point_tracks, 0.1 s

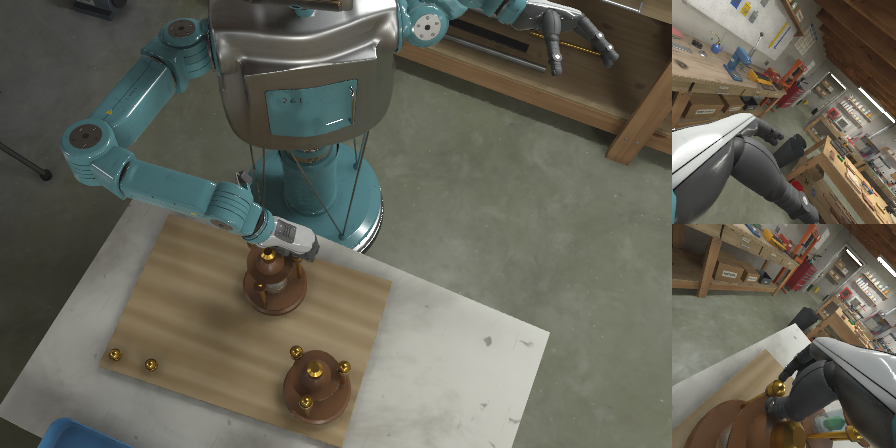R -77 57 1366, 0 41 91, 98 18 -8, 16, tips 15 25 125, 15 69 125, 6 43 74. L 405 -264 1153, 37 90 -24, -89 27 -38, 96, tips 15 12 123, 21 -106 124, 4 -106 125. Camera 1437, 0 -42 -91
0: (292.4, 227.2, 1.257)
1: (286.5, 250.8, 1.368)
2: (304.6, 254.1, 1.365)
3: (0.015, 0.025, 0.125)
4: (0.015, 0.069, 0.125)
5: (0.006, 0.043, 0.074)
10: (549.9, 1.6, 1.182)
11: (555.4, 68.2, 1.132)
12: (608.9, 55.4, 1.175)
13: (0.015, 0.012, 0.123)
14: (0.021, -0.106, 0.124)
15: (0.004, -0.106, 0.125)

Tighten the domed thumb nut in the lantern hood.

0: (292.4, 227.1, 1.257)
1: (288.4, 251.1, 1.367)
2: (302.8, 253.8, 1.365)
3: (0.015, 0.031, 0.125)
4: (0.015, 0.065, 0.125)
5: (0.006, 0.044, 0.074)
